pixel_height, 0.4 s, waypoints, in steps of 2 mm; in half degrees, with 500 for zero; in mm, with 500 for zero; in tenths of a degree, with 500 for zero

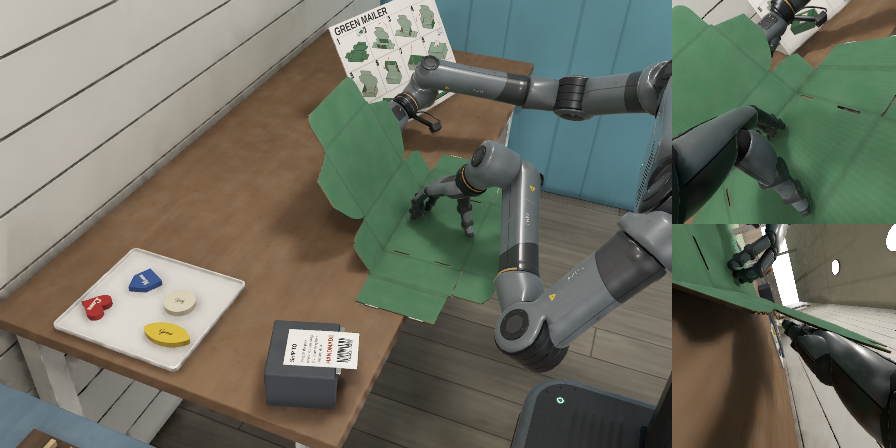R 74 853 1416, -70 69 -22, -17 -45 -88, 29, tips 60 102 74, 33 143 96, 6 153 101, -22 145 97. L 238 882 1196, 2 100 1, 71 -1 -71, 96, tips 17 13 122, 29 -106 123, 6 -107 124, -18 -107 121. Base. Camera 1682, 0 60 80, 100 -1 0

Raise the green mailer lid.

R364152414500500500499t498501500i500499500m500500500r500500500 L444217402498500497495t499489502i499507501m500507500r501507500 B500500500
